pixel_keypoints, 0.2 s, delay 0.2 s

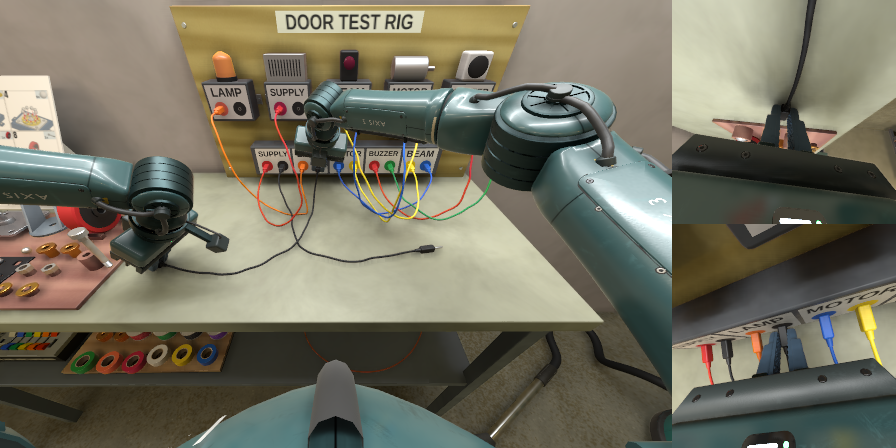R -46 -151 596, -14 25 96, 99 13 11, 11. L -331 67 419, -55 53 64, -26 62 -74, 11. Base. Head 0 40. Camera 335, 0 -77 -64

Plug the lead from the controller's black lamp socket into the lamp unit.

R486371501474410500490414502 L310454402309519452320508432 B501500500 E500500
